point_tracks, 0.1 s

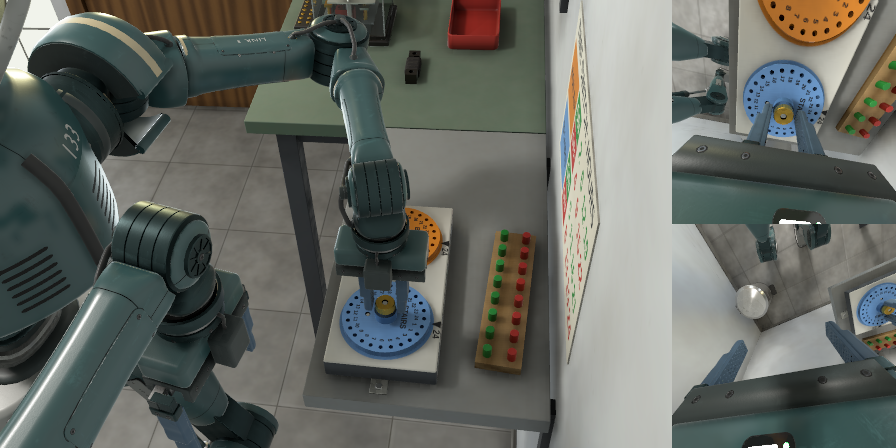R -116 161 749, 9 69 72, 36 -70 62, 110. L 66 102 1021, 9 69 72, 98 7 -19, 33. Base. Camera 885, -9 -69 -72
0: (187.6, 313.2, 0.663)
1: (184.1, 446.1, 0.709)
2: (244.8, 335.1, 0.789)
10: (380.1, 239.3, 0.935)
11: (404.1, 301.6, 1.016)
12: (364.8, 298.1, 1.026)
base: (0.000, 0.000, 0.000)

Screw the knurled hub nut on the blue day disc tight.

0: (187.3, 313.2, 0.663)
1: (183.8, 446.2, 0.708)
2: (244.6, 335.2, 0.789)
10: (380.1, 239.4, 0.935)
11: (396.6, 301.0, 1.018)
12: (372.1, 298.7, 1.024)
